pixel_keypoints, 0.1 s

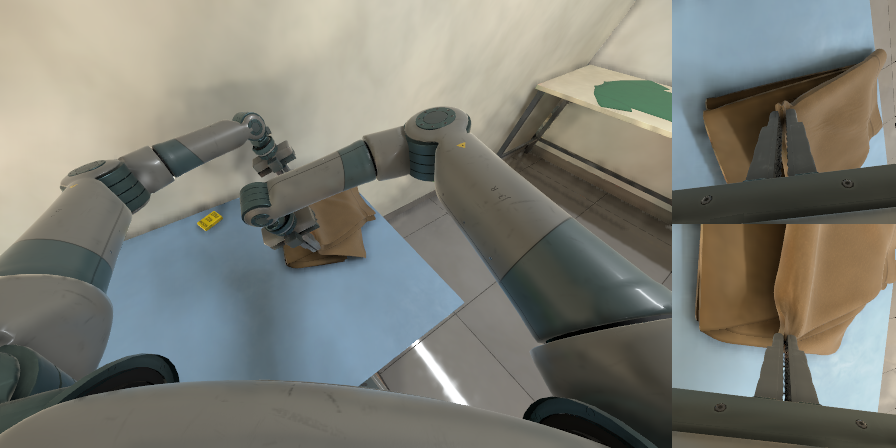R -63 65 660, 33 40 86, 88 -45 -13, 3. L -140 -126 807, 39 55 74, 89 -45 -13, 7. Base. Head 5 52. Camera 651, 0 -61 -79

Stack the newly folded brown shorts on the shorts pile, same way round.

R454514507472536505477533507 L438413506460448506456451504 B500500500
